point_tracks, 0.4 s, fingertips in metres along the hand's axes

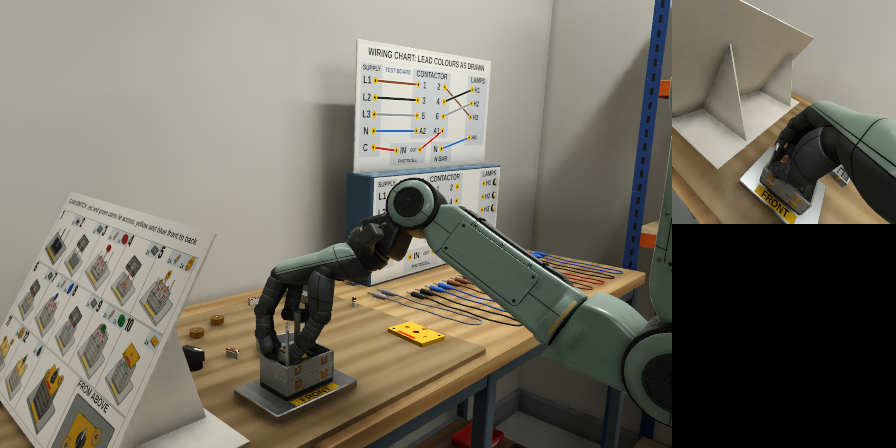R -71 167 752, -29 95 -7, -85 -23 47, 20, tips 20 37 148, 31 76 150, 8 76 150, -13 49 76. Base. Camera 399, 2 -98 -19
0: (308.7, 260.8, 0.760)
1: (294.9, 349.4, 0.743)
2: (271.5, 339.8, 0.761)
3 thumb: (0.020, 0.037, 0.148)
4 index: (0.031, 0.076, 0.150)
5 middle: (0.008, 0.076, 0.150)
6 ring: (-0.013, 0.049, 0.076)
base: (0.000, 0.000, 0.000)

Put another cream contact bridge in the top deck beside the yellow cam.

0: (308.7, 260.8, 0.760)
1: (295.3, 349.6, 0.742)
2: (271.1, 339.7, 0.762)
3 thumb: (0.020, 0.036, 0.148)
5 middle: (0.008, 0.077, 0.150)
6 ring: (-0.013, 0.049, 0.077)
